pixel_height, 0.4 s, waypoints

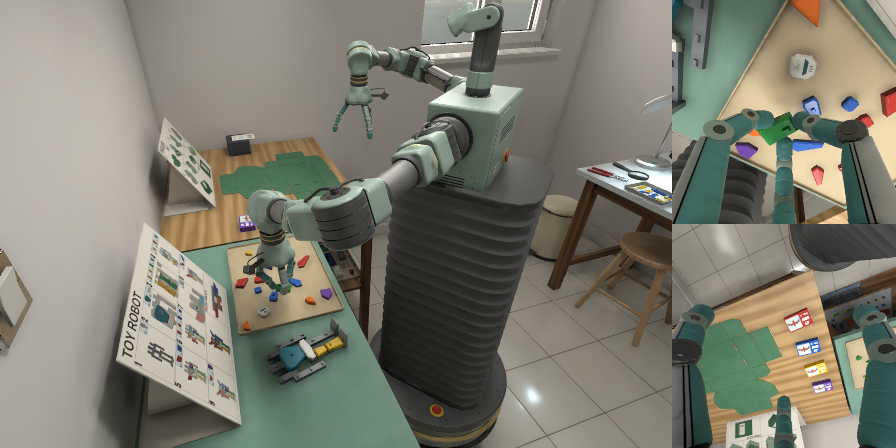R 73 438 1330, 0 100 0, -55 0 -83, 142, tips 0 -82 147, 71 41 147, -71 41 147. L -154 667 758, 3 100 2, -100 3 8, 24, tips 0 19 147, 18 -10 147, -17 -9 146. Base. Camera 748, -1 54 84, 100 1 0

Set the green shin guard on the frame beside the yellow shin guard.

R357127310 L310311070502447498485t500498499i492502497m507503498 B500500500
